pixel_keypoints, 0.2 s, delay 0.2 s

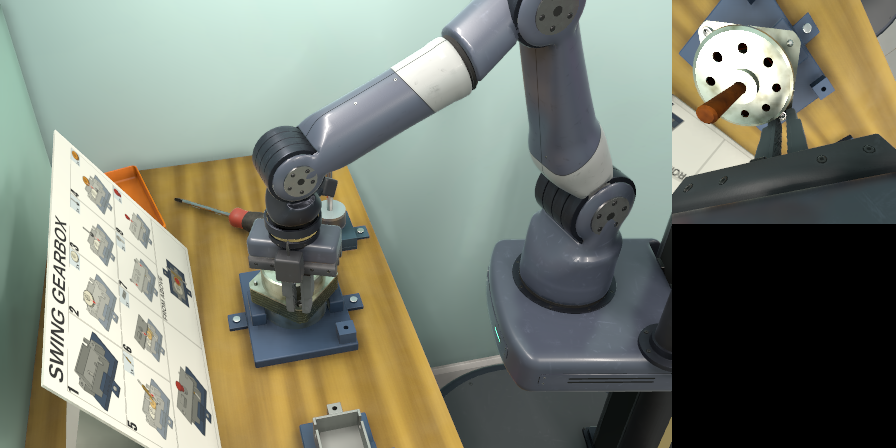R -49 103 991, 2 77 64, 99 9 -14, 10. Base. Camera 791, -1 -77 -63

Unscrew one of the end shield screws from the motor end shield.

R462511500458619493473607507 B500500500
